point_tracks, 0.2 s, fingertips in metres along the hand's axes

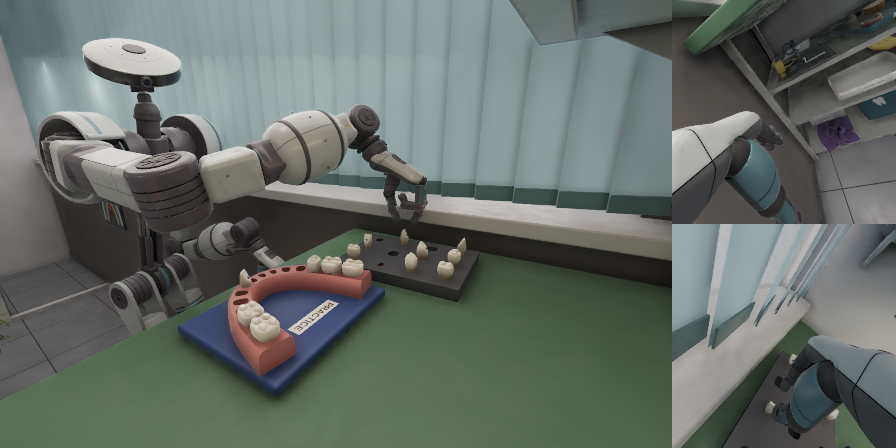R 176 -19 798, 4 96 29, 88 10 -46, 10, tips 21 37 153, 24 80 155, 9 54 92. L -222 250 1160, 4 95 30, -94 -6 33, 119, tips 21 14 152, 30 -130 154, 6 -130 154. Base. Camera 1423, -4 -95 -30
0: (405.3, 168.1, 0.763)
1: (398.4, 215.2, 0.805)
2: (410.0, 216.2, 0.791)
3 thumb: (0.021, 0.037, 0.153)
4 index: (0.024, 0.080, 0.155)
5 middle: (0.009, 0.054, 0.092)
10: (271.7, 261.0, 1.124)
11: (258.8, 288.3, 1.183)
12: (291.8, 293.4, 1.137)
13 thumb: (0.021, 0.014, 0.152)
14 index: (0.030, -0.130, 0.154)
15 middle: (0.006, -0.130, 0.154)
base: (0.000, 0.000, 0.000)

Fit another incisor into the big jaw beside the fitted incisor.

0: (405.0, 168.4, 0.763)
1: (398.2, 215.4, 0.805)
2: (409.8, 216.5, 0.791)
4 index: (0.024, 0.079, 0.155)
10: (271.6, 261.1, 1.125)
11: (258.7, 288.3, 1.184)
12: (291.7, 293.5, 1.137)
